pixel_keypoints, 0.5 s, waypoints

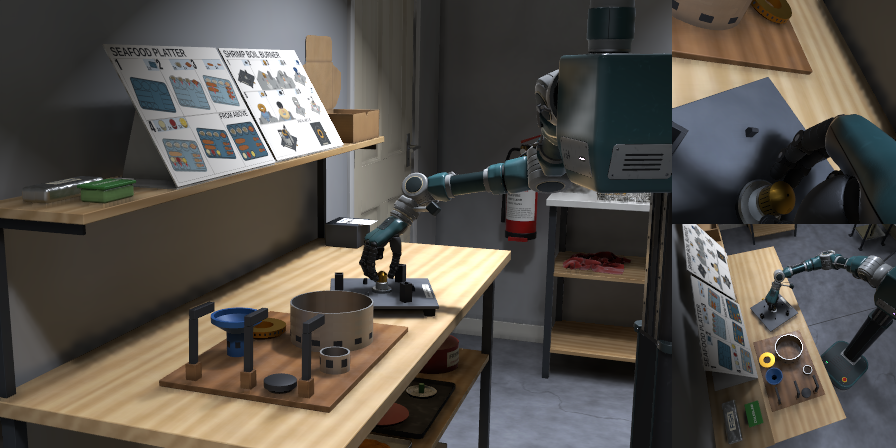R 112 121 2020, -1 98 20, -91 8 -41, 30, tips 15 25 124, 23 69 125, 6 70 126, -9 39 63, -22 39 57. Base. Camera 1390, 0 -98 -19

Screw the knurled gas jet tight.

R545501501548571505541576497t500500500i501500500m500500500r499501503l501500502 B500500500
